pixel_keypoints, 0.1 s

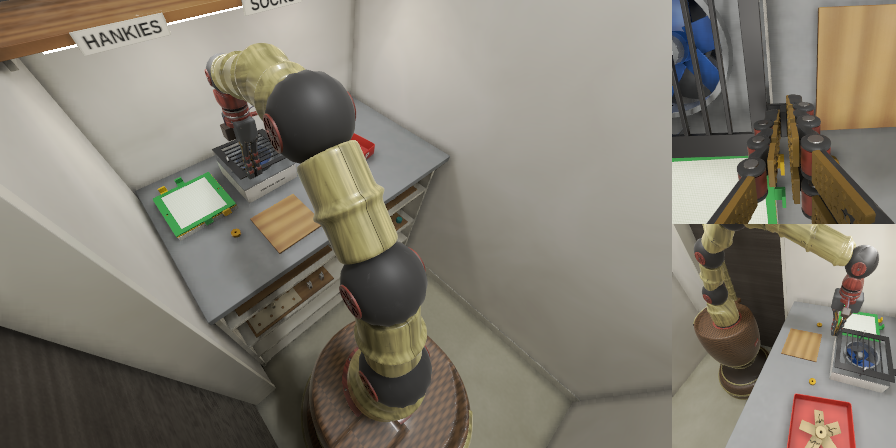R -253 -164 839, -1 63 78, 66 59 -47, 5. Base. Camera 1512, 0 -60 -80

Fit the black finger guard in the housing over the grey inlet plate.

R407370504415419503419423508 B500500500
